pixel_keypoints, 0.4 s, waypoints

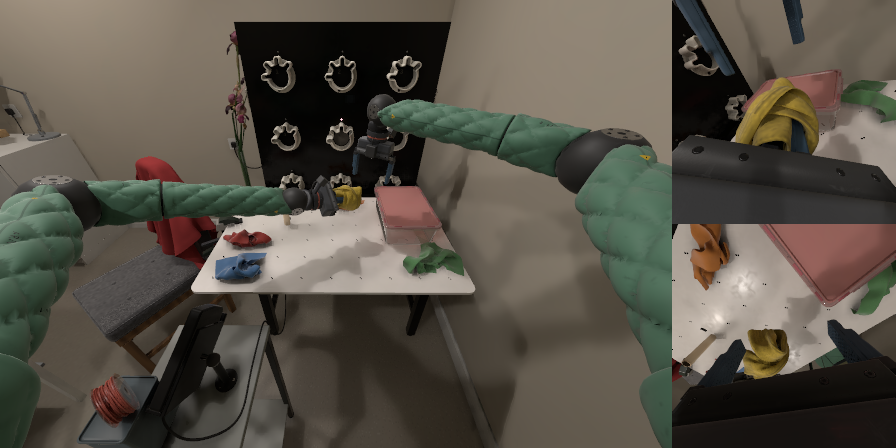R 121 -170 847, -8 81 58, 86 34 -37, 110. L 52 -96 860, 89 -12 44, 29 90 -33, 5. Base. Head 2 36. Camera 636, 0 -80 -60

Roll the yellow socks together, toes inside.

R538378530513422508548435539 L488469546519473544514463553 B500500500 E500500
